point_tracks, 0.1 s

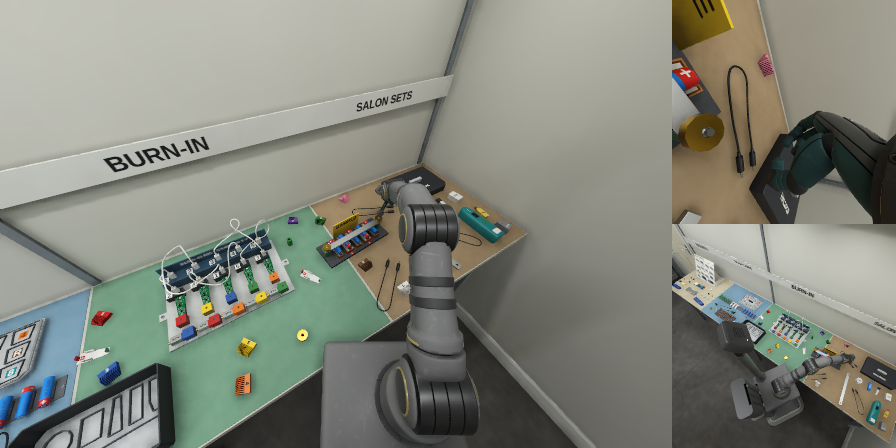R 206 -97 904, 47 36 80, -49 -65 58, 10, tips 14 23 90, 14 56 92, 5 36 62. Base. Head 0 48. Camera 698, 0 -67 -74
0: (376.6, 184.2, 0.807)
1: (388.5, 201.3, 0.895)
2: (383.8, 196.9, 0.913)
3: (0.014, 0.023, 0.090)
4: (0.014, 0.056, 0.092)
5: (0.005, 0.036, 0.062)
base: (0.000, 0.000, 0.000)
head: (0.000, 0.839)

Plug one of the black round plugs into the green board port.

0: (375.4, 189.3, 0.828)
1: (387.2, 205.5, 0.916)
2: (382.7, 201.2, 0.933)
3: (0.015, 0.023, 0.091)
4: (0.014, 0.055, 0.092)
5: (0.005, 0.037, 0.062)
base: (0.000, 0.000, -0.001)
